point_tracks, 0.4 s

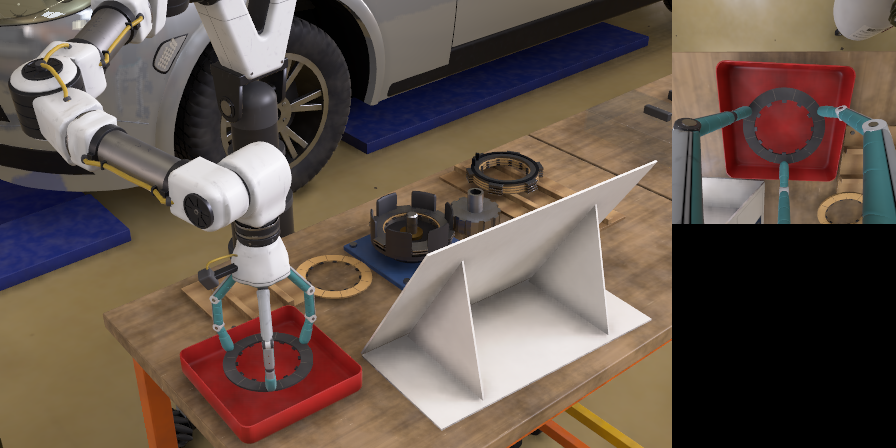R -98 188 1330, 3 85 53, -13 -52 85, 112, tips 0 -62 199, 54 33 200, -54 32 200. Base. Camera 906, -3 -85 -53
0: (261.3, 285.9, 1.267)
1: (270.1, 384.6, 1.274)
2: (264.1, 325.7, 1.386)
3: (0.000, -0.062, 0.199)
4: (0.054, 0.033, 0.200)
5: (-0.054, 0.032, 0.200)
base: (0.000, 0.000, 0.000)

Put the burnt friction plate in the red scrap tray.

0: (263.4, 302.7, 1.282)
1: (271.8, 396.6, 1.295)
2: (266.4, 343.7, 1.395)
3: (0.000, -0.030, 0.196)
4: (0.012, 0.007, 0.193)
5: (-0.012, 0.007, 0.193)
